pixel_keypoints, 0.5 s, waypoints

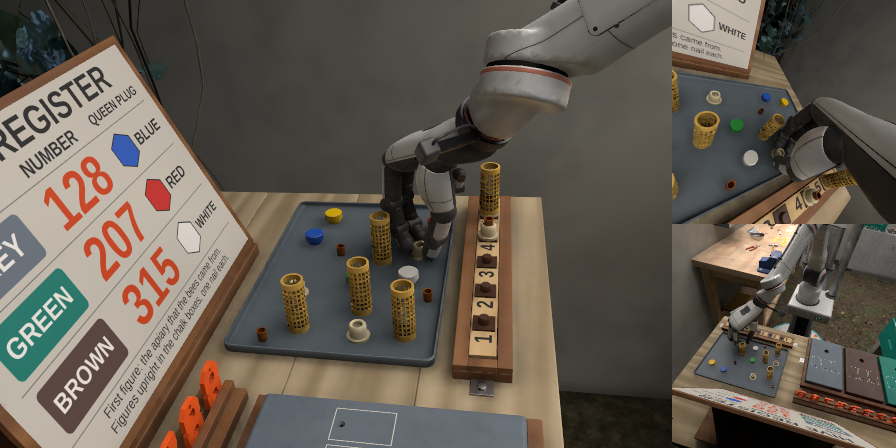R 112 22 885, 6 85 53, -55 -41 73, 11, tips 21 49 177, 34 83 178, 9 81 179, -14 57 94, -31 56 85. Camera 498, -9 -86 -50

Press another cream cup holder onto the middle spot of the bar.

R583402500588529505578518495t503532487i497486495m499487492r500500494l502501494
